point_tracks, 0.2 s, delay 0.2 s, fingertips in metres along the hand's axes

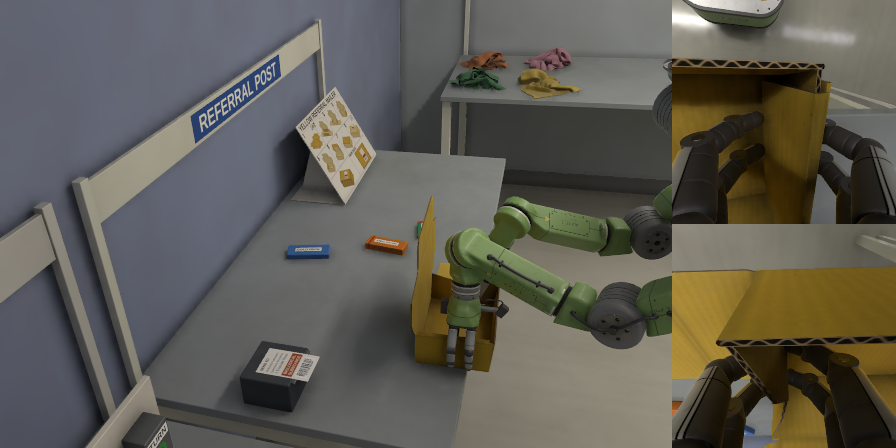R 315 176 1553, -35 76 55, -26 48 -83, 0, tips 17 -7 146, 18 6 146, -18 6 145, -18 -6 145. L 271 291 1368, 0 95 31, -27 30 -92, 35, tips 19 23 146, 18 -27 147, -18 -27 147, -18 23 146. Base. Camera 1763, -6 -87 -49
0: (486.1, 259.1, 1.487)
1: (462.8, 292.1, 1.561)
2: (462.1, 296.8, 1.545)
3 thumb: (0.017, -0.007, 0.146)
4 index: (0.018, 0.006, 0.146)
5 middle: (-0.018, 0.006, 0.145)
6 ring: (-0.018, -0.006, 0.145)
10: (463.2, 306.6, 1.331)
11: (458.6, 363.2, 1.343)
12: (460.8, 350.8, 1.393)
13 thumb: (0.019, 0.023, 0.146)
14 index: (0.018, -0.027, 0.147)
15 middle: (-0.018, -0.027, 0.147)
16 ring: (-0.018, 0.023, 0.146)
base: (0.000, 0.000, 0.000)

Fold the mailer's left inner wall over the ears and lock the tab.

0: (486.2, 262.3, 1.491)
1: (463.6, 295.2, 1.565)
2: (462.8, 300.0, 1.548)
3 thumb: (0.018, 0.015, 0.133)
4 index: (0.019, -0.024, 0.128)
5 middle: (-0.017, -0.024, 0.126)
6 ring: (-0.017, 0.024, 0.125)
10: (462.9, 307.7, 1.331)
11: (458.4, 363.8, 1.344)
12: (460.5, 352.1, 1.391)
13 thumb: (0.019, 0.023, 0.147)
14 index: (0.018, -0.024, 0.146)
15 middle: (-0.018, -0.024, 0.146)
